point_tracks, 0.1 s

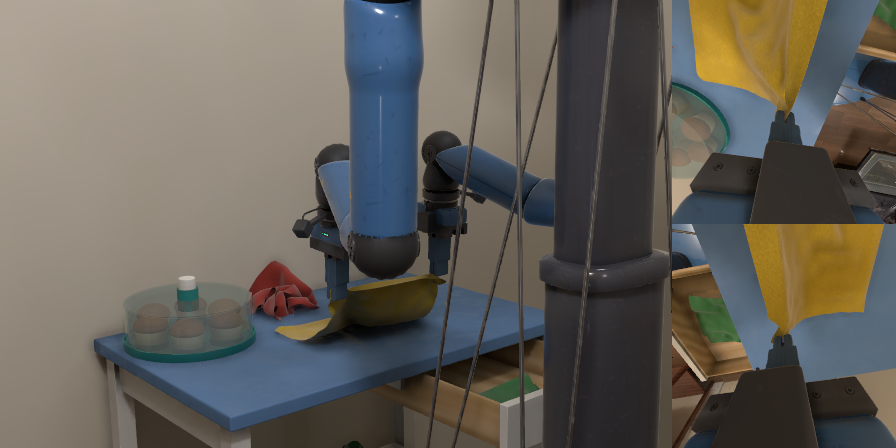R 193 83 1862, 0 97 25, -62 -20 76, 2. L 2 118 1719, -1 97 26, 62 21 -76, 2. Base. Camera 1401, -3 -98 -20
0: (439.6, 205.2, 1.832)
1: (441.9, 268.6, 1.854)
2: (433.8, 265.9, 1.870)
10: (336.4, 224.1, 1.688)
11: (339.9, 292.5, 1.710)
12: (332.1, 289.2, 1.727)
base: (0.000, 0.000, 0.000)

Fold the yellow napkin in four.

0: (438.8, 201.1, 1.832)
1: (441.4, 264.5, 1.854)
2: (433.1, 261.7, 1.871)
10: (335.2, 219.8, 1.687)
11: (338.3, 288.5, 1.709)
12: (330.0, 284.9, 1.727)
